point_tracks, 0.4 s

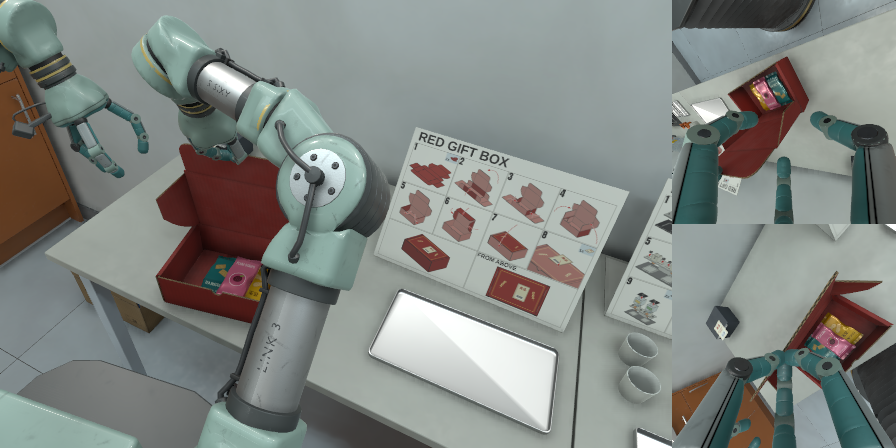R -180 -123 766, 7 33 94, -24 92 -30, 0, tips 0 -6 146, 6 4 146, -6 4 147. L -377 -112 784, 36 75 55, -90 13 41, 68, tips 0 42 147, 36 -21 147, -36 -21 147. Base. Camera 746, 6 -74 -67
0: (206.0, 111.8, 0.653)
1: (231.5, 146.2, 0.769)
2: (227.9, 156.4, 0.763)
3: (0.000, -0.006, 0.146)
4: (0.006, 0.004, 0.146)
5: (-0.006, 0.004, 0.147)
10: (72.2, 96.6, 0.718)
11: (101.7, 163.6, 0.802)
12: (137.4, 153.9, 0.766)
13: (0.000, 0.042, 0.147)
14: (0.036, -0.021, 0.147)
15: (-0.036, -0.021, 0.147)
base: (0.000, 0.000, 0.000)

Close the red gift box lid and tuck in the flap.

0: (189.4, 164.2, 0.635)
1: (224.8, 166.8, 0.757)
2: (215.4, 202.3, 0.749)
3: (0.000, 0.023, 0.123)
4: (-0.028, -0.015, 0.112)
5: (0.029, -0.016, 0.111)
10: (72.7, 96.7, 0.719)
11: (102.1, 163.6, 0.803)
12: (137.9, 153.9, 0.767)
14: (0.037, -0.021, 0.147)
15: (-0.037, -0.021, 0.147)
